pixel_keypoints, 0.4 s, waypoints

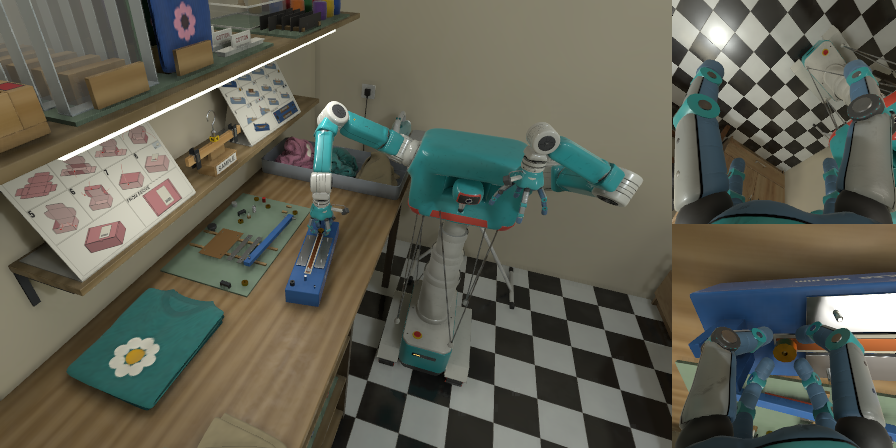R -54 18 1456, -2 73 68, -86 33 -39, 33, tips 0 -23 123, 24 0 123, 0 23 123, -23 0 123. L 534 -51 1152, -4 82 58, -95 -21 23, 126, tips 0 73 123, 73 0 123, 0 -73 123, -73 0 123. Base. Camera 1773, 4 -81 -58

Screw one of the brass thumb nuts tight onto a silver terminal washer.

R485470501489504500480510503t500509500i490500499m500493500r508500500 L692419499654466499706481499 B500500500
